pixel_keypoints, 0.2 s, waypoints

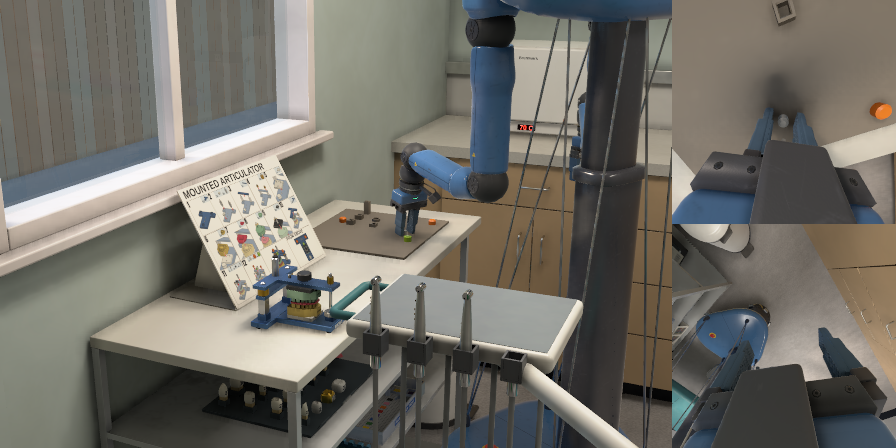R 777 -154 2731, 1 96 29, 82 -17 55, 94. L 197 16 2489, -9 90 43, 83 -17 54, 31. Base. Camera 1563, -1 -96 -29

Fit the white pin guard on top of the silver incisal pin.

R749369500 L573449500571506497565508503 B500500500
